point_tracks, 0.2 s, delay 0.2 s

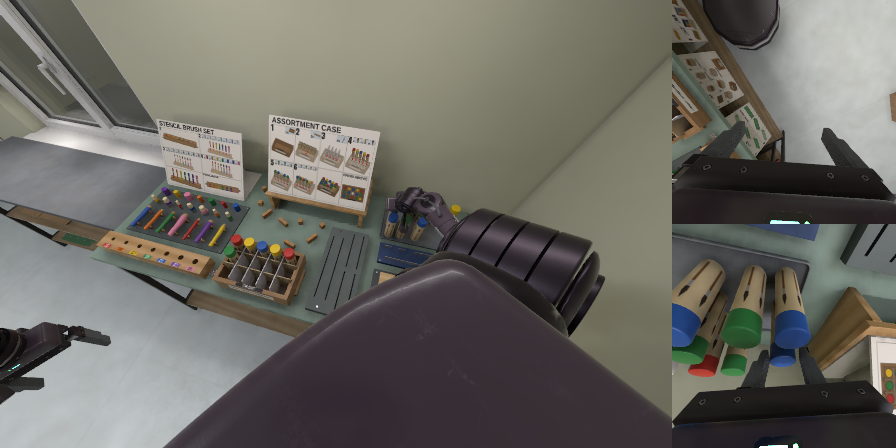R 234 -67 918, 1 2 100, -100 0 1, 42. L -557 289 487, 0 58 81, -76 53 -38, 110. Base. Head -41 54. Camera 1633, 0 -58 -81
0: (402.7, 202.8, 0.798)
1: (401.8, 206.0, 0.918)
2: (386.3, 206.0, 0.918)
10: (3.8, 352.9, 0.390)
11: (31.5, 384.6, 0.463)
12: (105.2, 337.8, 0.512)
base: (0.000, 0.000, 0.000)
head: (-0.711, 0.948)

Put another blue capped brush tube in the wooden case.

0: (402.8, 202.8, 0.798)
1: (400.4, 206.0, 0.918)
2: (387.7, 206.0, 0.918)
10: (3.7, 353.0, 0.389)
11: (31.5, 384.6, 0.463)
12: (105.2, 337.8, 0.512)
